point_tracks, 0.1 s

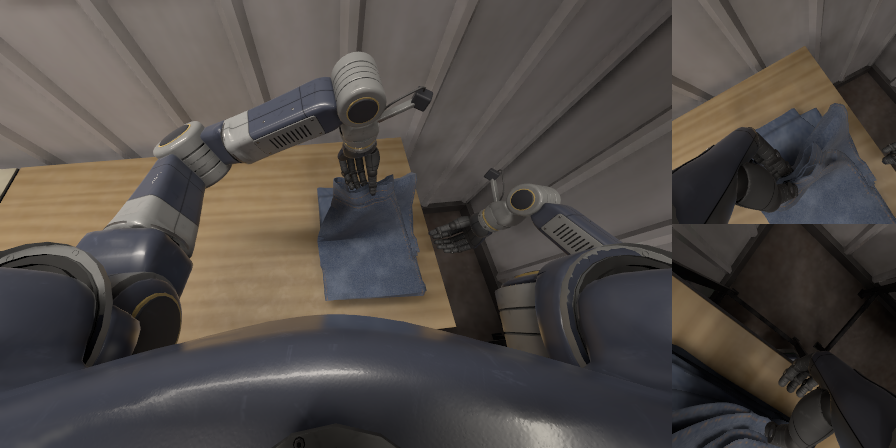R 292 34 652, -84 30 46, 54 30 79, 47, tips 15 16 124, 21 78 126, 4 78 126, -12 78 122, -27 80 109. L 81 -87 516, 24 78 58, 12 57 -81, 4, tips 15 -33 126, 21 -51 126, 4 -53 127, -13 -48 122, -28 -49 110. Base. Head 0 66. Camera 1523, 0 -41 -91
0: (482.0, 222.2, 0.597)
1: (432.8, 231.5, 0.626)
2: (437.2, 237.4, 0.679)
3: (0.015, 0.016, 0.124)
4: (0.021, 0.078, 0.126)
5: (0.004, 0.078, 0.126)
6: (-0.012, 0.078, 0.122)
7: (-0.027, 0.080, 0.109)
10: (360.7, 132.4, 0.446)
11: (371.3, 187.4, 0.506)
12: (368.7, 182.9, 0.526)
13: (0.015, -0.033, 0.126)
14: (0.021, -0.051, 0.126)
15: (0.004, -0.053, 0.127)
16: (-0.013, -0.048, 0.122)
17: (-0.028, -0.049, 0.110)
base: (0.000, 0.000, 0.000)
head: (0.001, 1.150)

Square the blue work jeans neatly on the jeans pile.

0: (482.1, 222.2, 0.597)
1: (432.9, 231.4, 0.626)
2: (437.2, 237.4, 0.679)
3: (0.015, 0.015, 0.125)
6: (-0.013, 0.078, 0.122)
7: (-0.028, 0.079, 0.110)
10: (362.8, 132.5, 0.423)
11: (373.2, 189.4, 0.486)
12: (370.8, 185.3, 0.502)
13: (0.017, -0.058, 0.117)
14: (0.020, -0.039, 0.121)
15: (0.005, -0.044, 0.122)
16: (-0.013, -0.047, 0.122)
